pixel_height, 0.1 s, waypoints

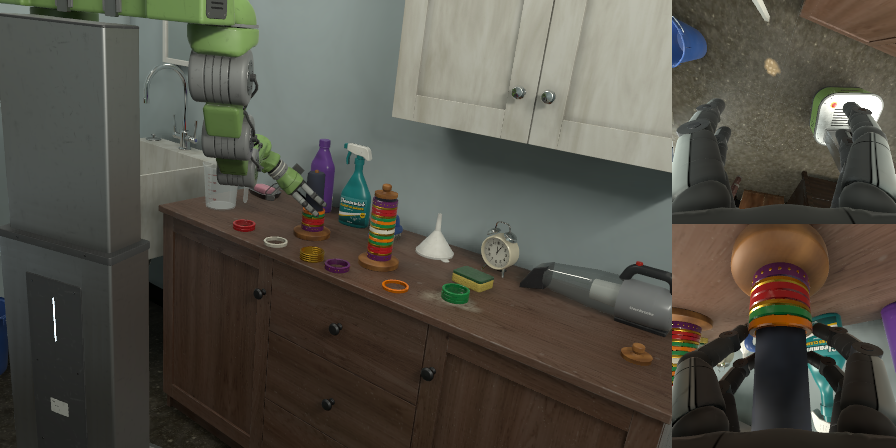R -14 547 1839, 74 65 19, -26 1 97, 70, tips 18 -47 146, 18 39 147, -18 34 146, -18 -34 146. L -727 588 1770, 0 100 0, 92 0 -39, 126, tips 18 74 147, 18 -74 147, -18 -74 147, -18 74 147. Base. Camera 646, 3 31 95, 100 -9 0

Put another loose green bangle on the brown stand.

R308204100500501500513t500492500i500510500m500514500r500486500 L074203059500500500500 B500500500
